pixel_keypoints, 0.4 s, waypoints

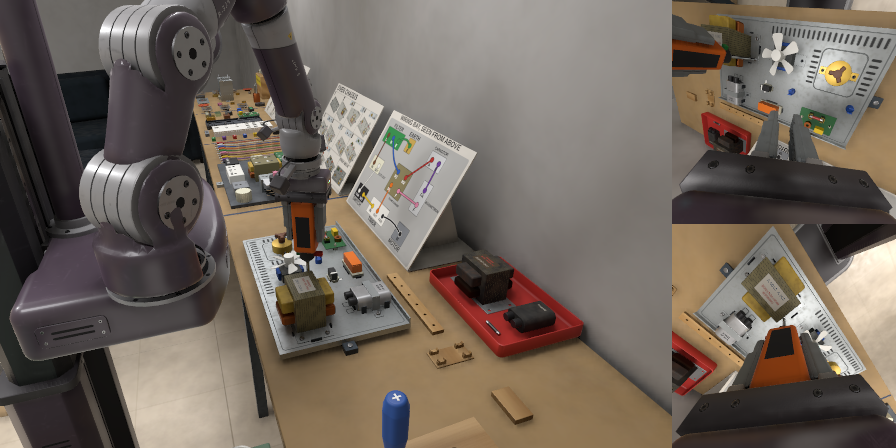R -57 16 900, 2 89 45, -98 -6 17, 46. L -57 -80 1060, 15 99 5, -27 -1 96, 19. Base. Camera 568, -3 -89 -45

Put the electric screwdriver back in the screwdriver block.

R465400487483492489454490486 L466366500 B500500500
